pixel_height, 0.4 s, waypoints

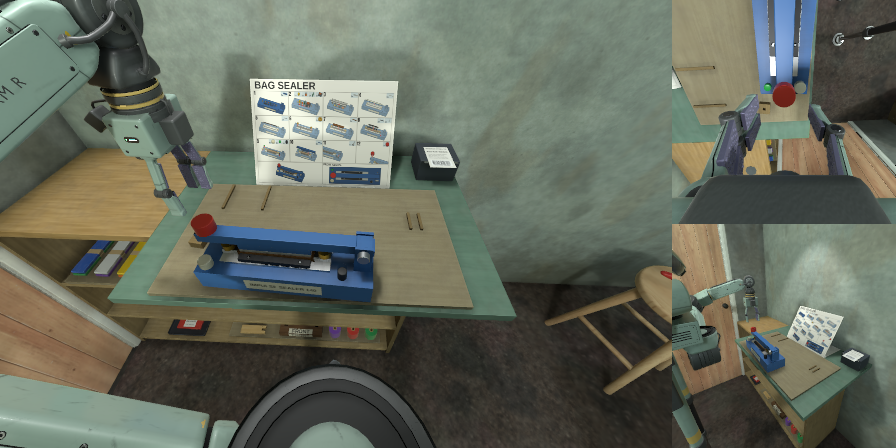R -254 287 346, 0 100 0, -10 0 -99, 62. Base. Camera 519, 0 73 69, 100 0 0

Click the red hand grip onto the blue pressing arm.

R185189238500500500499 B500500500
